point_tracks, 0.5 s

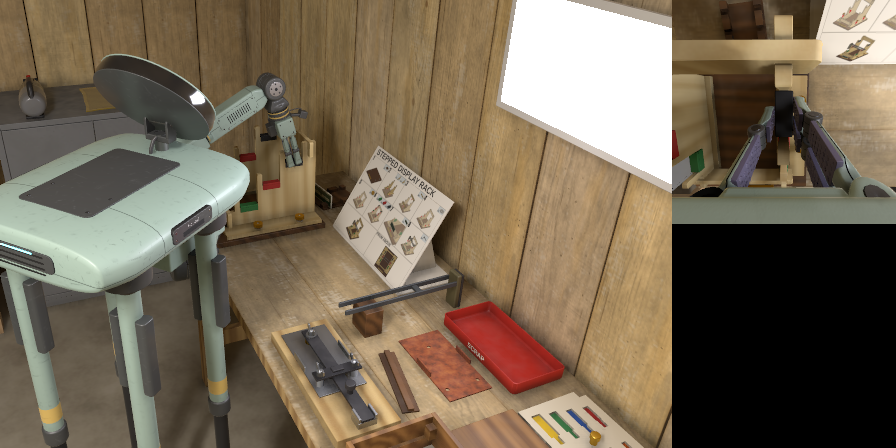R -138 -205 2063, 21 79 57, 42 45 -79, 21. Base. Camera 1051, 4 -88 -48
0: (281.0, 123.3, 1.995)
1: (288.4, 154.7, 2.079)
2: (293.3, 159.7, 2.047)
base: (0.000, 0.000, 0.000)

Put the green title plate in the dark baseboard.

0: (281.3, 123.7, 1.996)
1: (287.8, 154.7, 2.084)
2: (293.9, 160.9, 2.043)
